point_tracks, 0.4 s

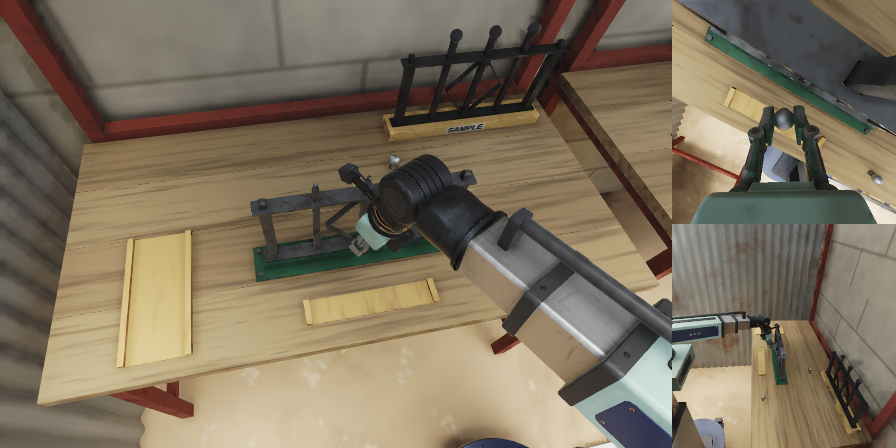R 52 32 699, -21 33 92, 73 -57 37, 25. Base. Camera 761, 3 -52 -85
0: (386.1, 217.9, 0.589)
1: (355.0, 248.2, 0.691)
2: (372.5, 233.5, 0.708)
base: (0.000, 0.000, 0.000)

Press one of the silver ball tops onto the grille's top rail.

0: (390.2, 171.3, 0.512)
1: (357.1, 215.2, 0.612)
2: (362.3, 205.6, 0.622)
